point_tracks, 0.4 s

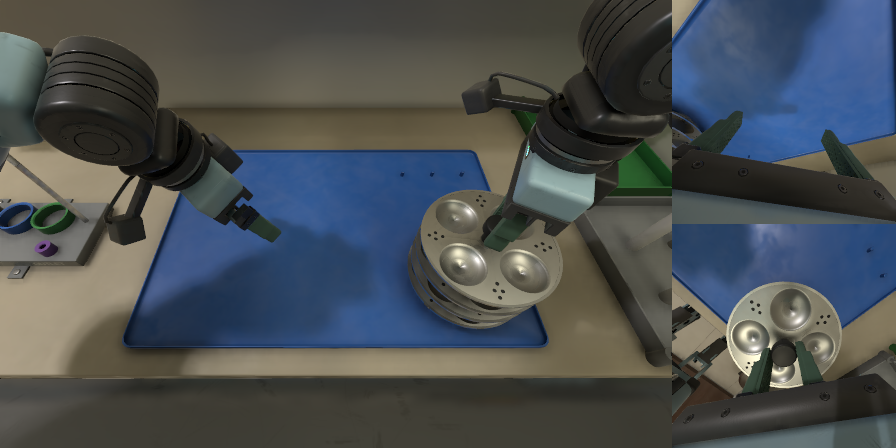R 195 4 348, 0 56 83, 48 -72 50, 32. L -129 -23 417, 24 33 91, -71 -58 39, 110. Base. Head 0 56. Camera 442, 0 -56 -83
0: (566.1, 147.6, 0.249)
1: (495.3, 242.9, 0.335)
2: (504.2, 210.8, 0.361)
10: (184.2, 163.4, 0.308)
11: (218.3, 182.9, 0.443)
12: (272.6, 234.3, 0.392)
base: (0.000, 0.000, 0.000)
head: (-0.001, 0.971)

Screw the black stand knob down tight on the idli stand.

0: (563.6, 151.5, 0.252)
1: (482.9, 231.0, 0.349)
2: (513.7, 225.3, 0.353)
